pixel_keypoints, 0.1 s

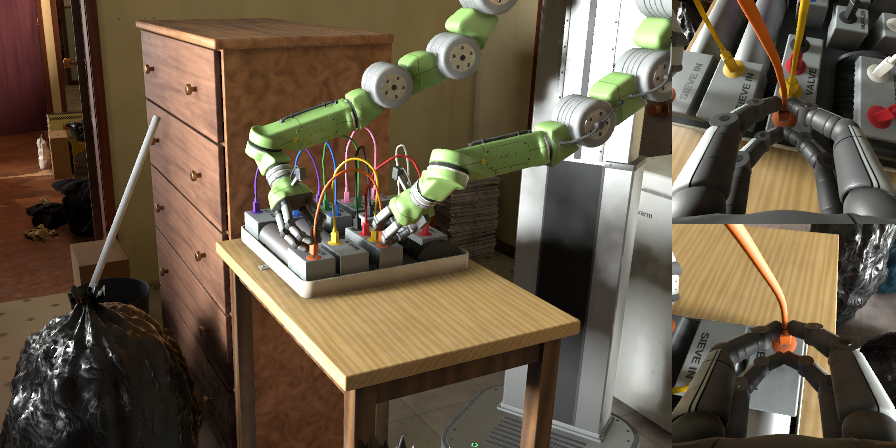R -54 37 1560, 41 85 -33, -81 17 -56, 2, tips 19 -8 146, 18 10 146, -18 4 145, -18 -6 145. L 112 19 1613, -42 49 76, 81 -18 56, 2, tips 18 9 146, 18 -9 147, -18 -5 147, -18 5 147. Base. Camera 636, 0 -95 -31

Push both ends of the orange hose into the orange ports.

R453450497476523501469526503t500517491i500473485m500478487r500523487 L575465502553512498548514500t500482491i500527485m500527484r500472483 B500500500
